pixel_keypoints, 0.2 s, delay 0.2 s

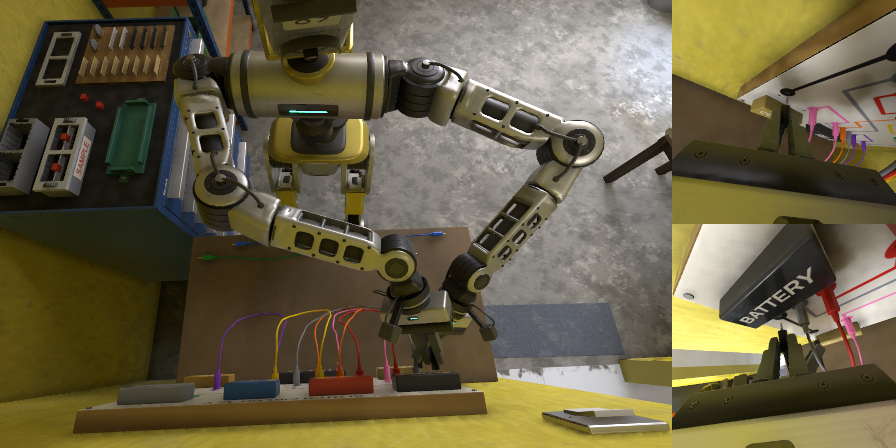R 172 234 589, 38 87 32, -87 21 45, 12. L 181 277 701, -38 88 28, -82 -18 -54, 12. Base. Camera 952, 0 -36 -93

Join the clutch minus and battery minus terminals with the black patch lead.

R575626492601705497590706488 L612633495581701500588701491 B500500500
